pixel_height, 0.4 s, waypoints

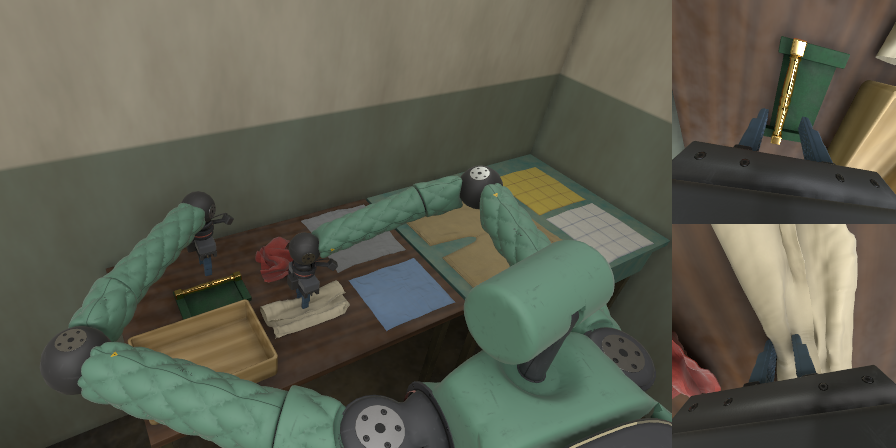R -22 1058 968, 0 100 0, 49 0 -87, 23. L -308 968 1002, 0 100 0, 48 0 -88, 44. Camera 1073, 5 62 79, 100 -7 0

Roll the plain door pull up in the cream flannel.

R304291062501500500490 L204265106500500499500
